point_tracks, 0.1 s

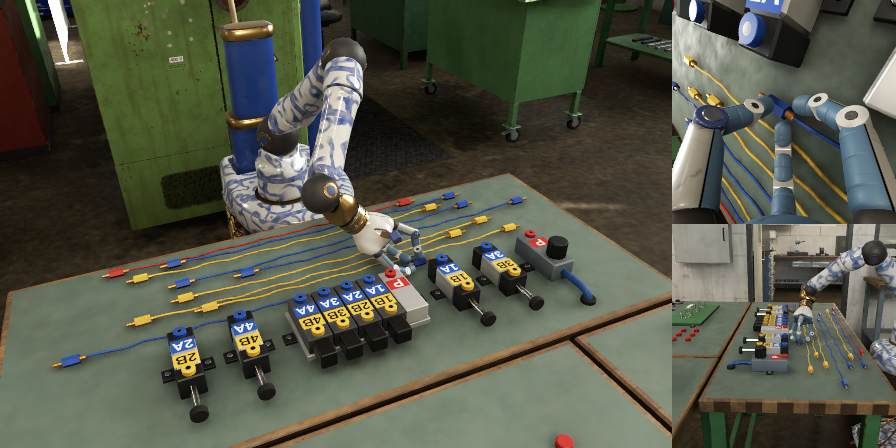R 155 75 1159, 74 52 44, -66 68 31, 22, tips 0 -19 147, 16 9 146, -16 8 146. Base. Camera 701, -3 -85 -53
0: (368.6, 229.2, 1.107)
1: (416.6, 252.2, 1.152)
2: (402.5, 265.5, 1.165)
3: (0.000, -0.019, 0.147)
4: (0.016, 0.009, 0.146)
5: (-0.016, 0.008, 0.146)
base: (0.000, 0.000, 0.000)

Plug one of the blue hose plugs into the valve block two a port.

0: (369.5, 231.0, 1.109)
1: (417.4, 253.8, 1.155)
2: (403.0, 267.3, 1.168)
4: (0.017, 0.009, 0.146)
5: (-0.017, 0.009, 0.146)
